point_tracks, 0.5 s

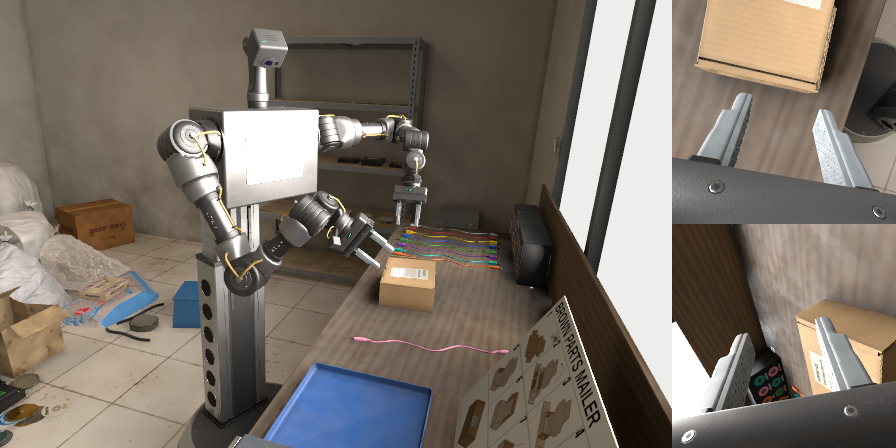R 124 87 1206, 79 61 7, -59 73 35, 50. L 240 -6 1522, -12 98 -13, -97 -9 21, 50. Base. Camera 611, 3 -96 -29
0: (346.0, 228.2, 1.198)
1: (389.7, 246.1, 1.193)
2: (373.4, 264.6, 1.218)
10: (409.6, 186.8, 1.538)
11: (395.7, 220.4, 1.529)
12: (416.6, 222.3, 1.515)
base: (0.000, 0.000, 0.000)

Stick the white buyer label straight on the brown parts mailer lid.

done
